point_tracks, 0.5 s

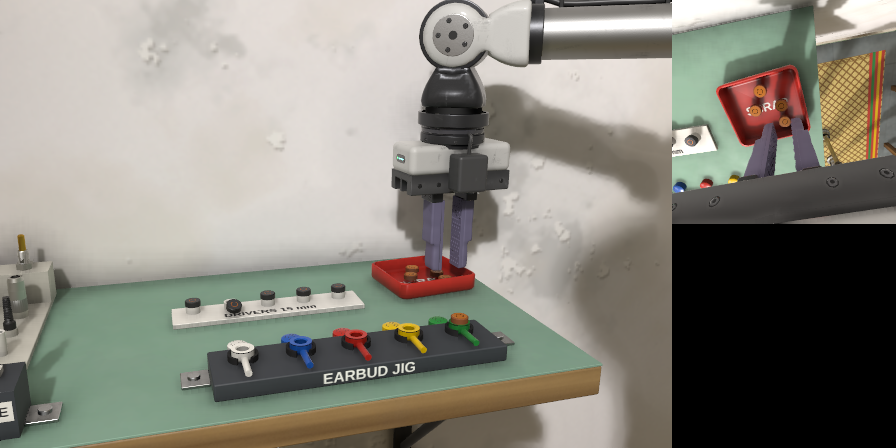R 116 34 671, 0 97 26, 94 -8 32, 19. Camera 240, 0 -97 -25
0: (450.8, 141.7, 0.640)
1: (428.7, 256.8, 0.664)
2: (461.0, 253.2, 0.677)

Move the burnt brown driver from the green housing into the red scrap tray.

0: (459.6, 129.6, 0.559)
1: (432.1, 261.0, 0.584)
2: (472.2, 257.0, 0.596)
